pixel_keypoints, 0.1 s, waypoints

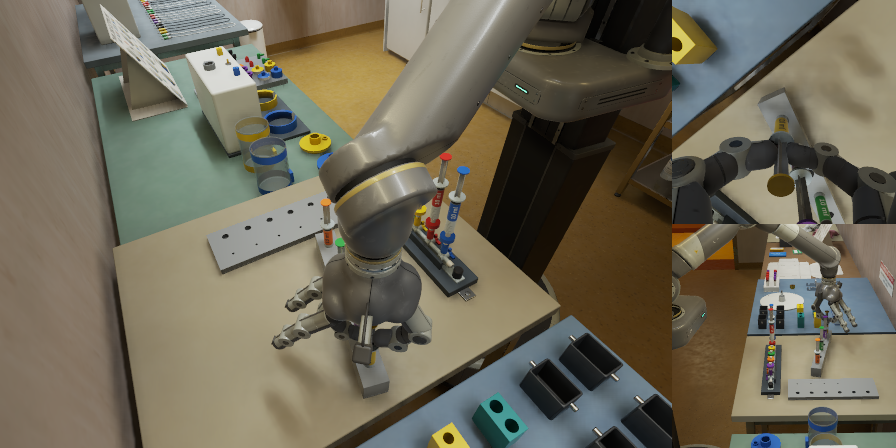R 46 161 538, 3 71 70, -98 -13 18, 5, tips 0 -18 157, 30 119 162, 0 10 159, -30 119 162. Base. Camera 599, -4 -71 -70

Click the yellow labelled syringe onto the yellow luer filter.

R535585481539666484525662483t500509496i500492506m500489493r500492506 B500500500
